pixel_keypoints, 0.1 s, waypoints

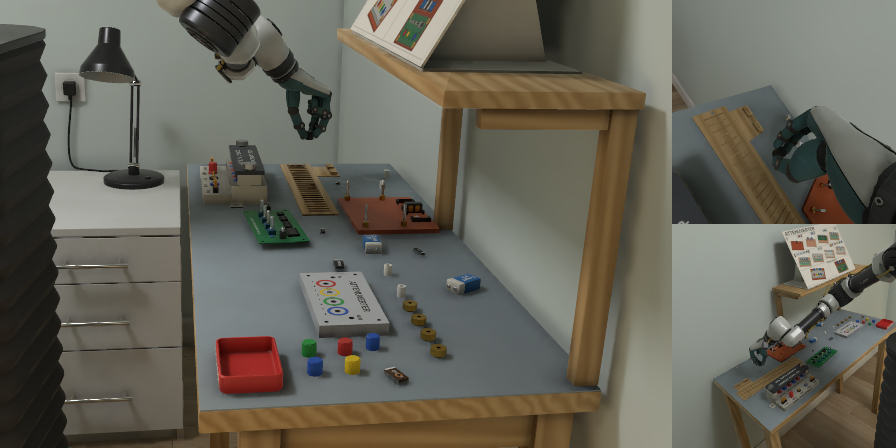R -54 -187 1770, 5 95 32, 82 -22 53, 8, tips 15 34 124, 24 57 125, 6 57 125, -10 42 56, -22 41 52. Base. Camera 474, 4 -95 -31

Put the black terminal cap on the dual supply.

R453264510454353511462351509t501511497i499494498m500495498r500500500l500501499 B500500500
